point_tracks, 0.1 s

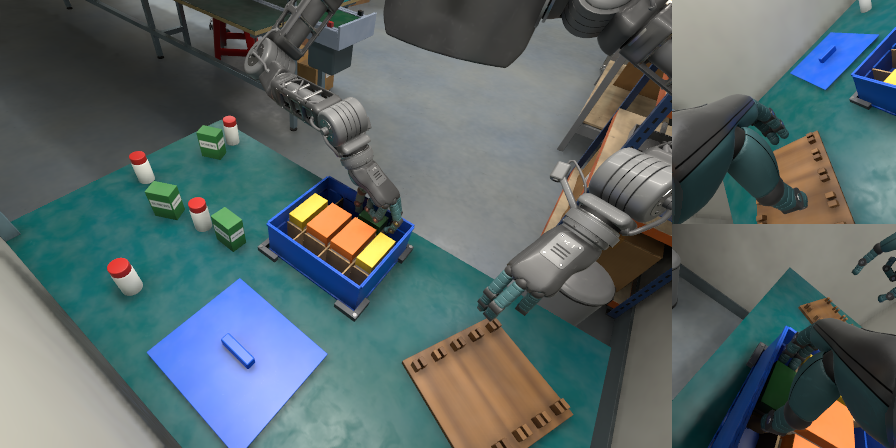R 85 -15 762, -10 67 73, 79 50 -36, 65, tips 15 6 125, 24 85 126, 6 86 126, -10 41 59. L 263 111 537, -8 67 74, 82 -38 43, 70, tips 15 -4 124, 24 -89 126, 7 -89 126, -10 -40 66. Base. Camera 630, 8 -66 -74
0: (384.7, 173.8, 0.674)
1: (358.1, 206.8, 0.777)
2: (389.8, 225.9, 0.747)
3: (0.015, 0.006, 0.125)
4: (0.024, 0.085, 0.126)
5: (0.006, 0.086, 0.126)
6: (-0.010, 0.041, 0.059)
10: (545.7, 247.1, 0.449)
11: (521.7, 281.8, 0.557)
12: (486.6, 308.9, 0.518)
13: (0.015, -0.004, 0.124)
14: (0.024, -0.089, 0.126)
15: (0.007, -0.089, 0.126)
16: (-0.010, -0.040, 0.066)
base: (0.000, 0.000, 0.000)

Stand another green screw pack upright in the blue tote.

0: (385.7, 169.8, 0.667)
1: (358.8, 203.8, 0.770)
2: (390.6, 222.8, 0.740)
3: (0.015, 0.008, 0.125)
4: (0.024, 0.087, 0.125)
5: (0.006, 0.087, 0.125)
6: (-0.010, 0.040, 0.065)
10: (545.7, 247.1, 0.448)
11: (521.7, 281.8, 0.556)
12: (486.6, 308.9, 0.518)
